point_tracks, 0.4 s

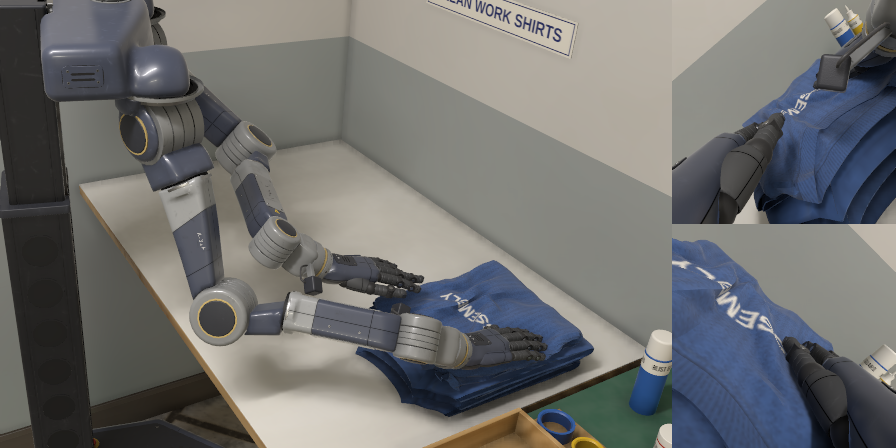R 264 262 1392, 27 74 62, 82 -51 26, 30, tips 56 104 75, 27 144 97, 4 154 102, -18 145 97, -39 123 85. L 63 158 1450, 27 79 55, -92 38 -10, 26, tips 55 -104 74, 26 -137 104, 4 -152 104, -16 -134 108, -39 -121 88. Base. Camera 1692, 7 -88 -47
0: (477.0, 329.3, 1.318)
1: (476.7, 383.3, 1.386)
2: (499.0, 367.0, 1.399)
3: (0.056, 0.104, 0.075)
4: (0.027, 0.144, 0.097)
5: (0.004, 0.154, 0.102)
6: (-0.018, 0.145, 0.097)
7: (-0.039, 0.123, 0.085)
10: (352.7, 259.8, 1.384)
11: (358.2, 316.2, 1.447)
12: (381.6, 306.1, 1.452)
13: (0.055, -0.104, 0.074)
14: (0.026, -0.137, 0.104)
15: (0.004, -0.152, 0.104)
16: (-0.016, -0.134, 0.108)
17: (-0.039, -0.121, 0.088)
base: (0.000, 0.000, 0.000)

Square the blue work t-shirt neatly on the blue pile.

0: (477.5, 331.0, 1.322)
1: (478.8, 383.0, 1.391)
2: (494.5, 372.0, 1.400)
4: (0.027, 0.138, 0.103)
5: (0.004, 0.150, 0.105)
6: (-0.017, 0.143, 0.099)
10: (358.1, 234.6, 1.381)
11: (361.5, 293.2, 1.442)
12: (385.7, 284.9, 1.445)
15: (0.004, -0.154, 0.101)
